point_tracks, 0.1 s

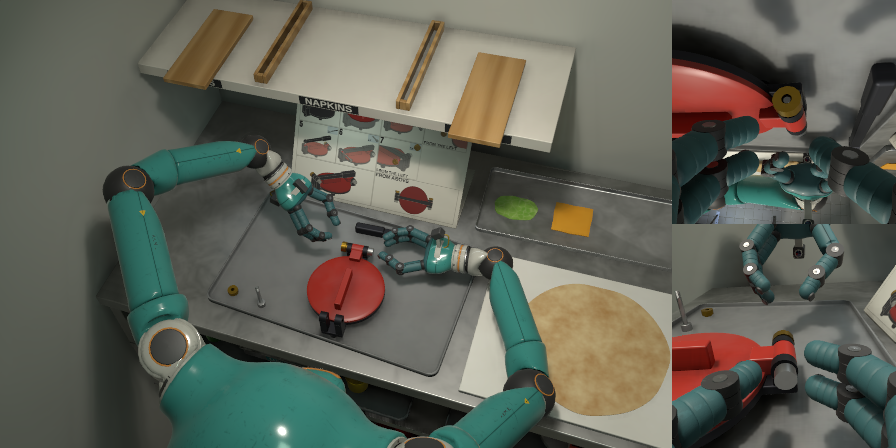R 114 52 1617, -94 -13 33, 30 -76 57, 25, tips 0 -22 145, 12 20 146, -12 20 146. L -16 8 1635, 67 69 26, 50 -69 53, 30, tips 0 24 145, 12 -23 147, -12 -23 147. Base. Camera 1374, -7 -62 -78
0: (440.8, 254.8, 1.578)
1: (384.2, 255.0, 1.604)
2: (389.6, 239.0, 1.630)
3: (0.000, -0.022, 0.145)
4: (0.012, 0.020, 0.146)
5: (-0.012, 0.020, 0.146)
10: (290.4, 188.4, 1.603)
11: (333.3, 218.8, 1.648)
12: (322.1, 234.2, 1.622)
13: (0.000, 0.024, 0.145)
14: (0.012, -0.023, 0.147)
15: (-0.012, -0.023, 0.147)
base: (0.000, 0.000, 0.000)

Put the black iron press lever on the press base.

0: (443.8, 246.7, 1.554)
1: (386.3, 247.3, 1.580)
2: (391.8, 230.9, 1.606)
5: (-0.012, 0.021, 0.146)
10: (286.0, 180.3, 1.589)
11: (329.3, 211.2, 1.634)
12: (317.9, 226.7, 1.608)
13: (0.000, 0.024, 0.146)
15: (-0.012, -0.022, 0.147)
